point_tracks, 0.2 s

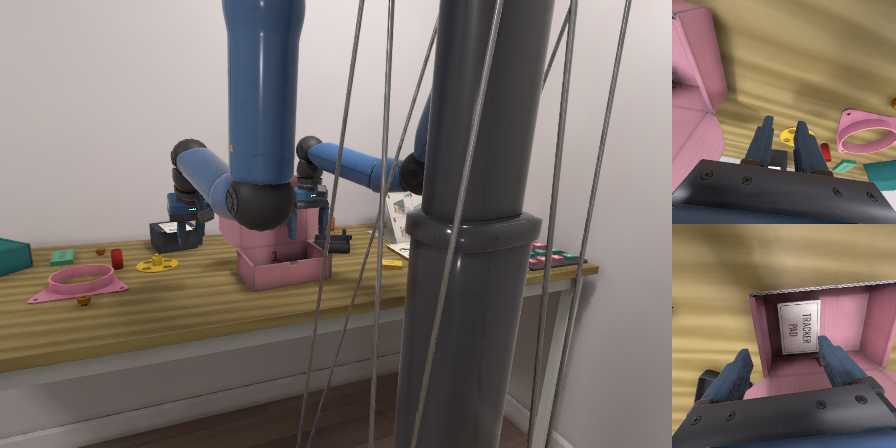R -79 23 1074, -5 97 25, -83 10 -55, 86. L -350 36 940, -22 79 57, -88 9 -46, 29. Base. Camera 1194, 3 -97 -25
0: (308.0, 188.4, 1.044)
1: (322.6, 229.5, 1.103)
2: (289.3, 233.6, 1.045)
10: (190.0, 196.9, 0.871)
11: (179.0, 239.2, 0.929)
12: (200.4, 237.0, 0.951)
base: (0.000, 0.000, 0.000)

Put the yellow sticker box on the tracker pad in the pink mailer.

0: (326.9, 188.4, 1.058)
1: (338.4, 228.1, 1.124)
2: (311.3, 234.0, 1.052)
10: (190.3, 196.8, 0.871)
11: (179.1, 239.1, 0.929)
12: (200.5, 236.9, 0.951)
